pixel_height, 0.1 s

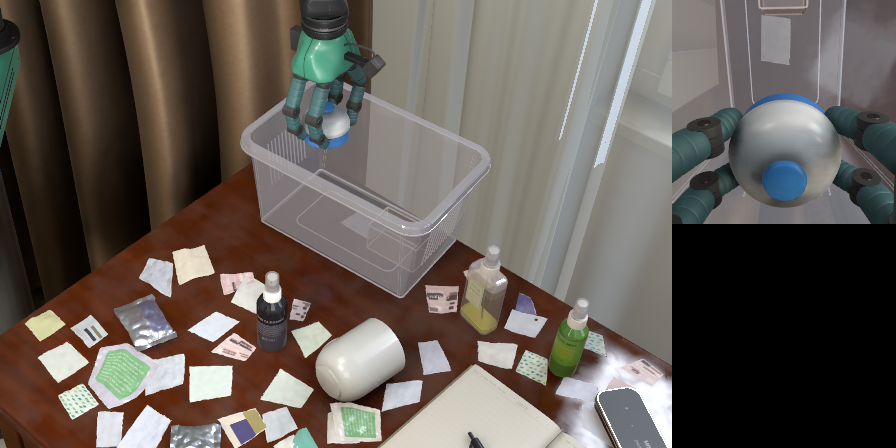R 28 848 1079, 6 100 -4, -58 0 -81, 48, tips 19 -32 147, 18 32 147, -18 33 146, -18 -32 146. Camera 1014, 3 69 72, 100 -5 0

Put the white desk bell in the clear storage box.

R325151116499500499485t500509498i500486497m500486498r500514497
